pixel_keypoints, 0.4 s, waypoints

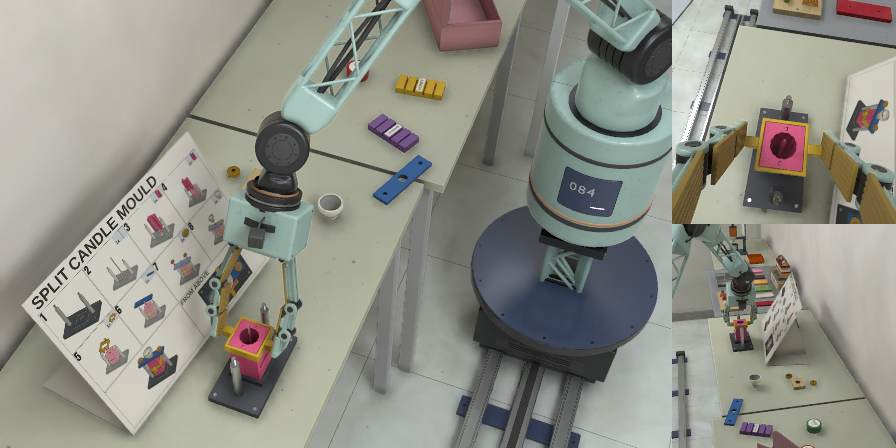R -147 183 1555, -19 92 35, -93 -29 24, 98. Base. Camera 1419, 0 -65 -76

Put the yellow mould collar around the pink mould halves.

R425577510443685511384656509 B500500500
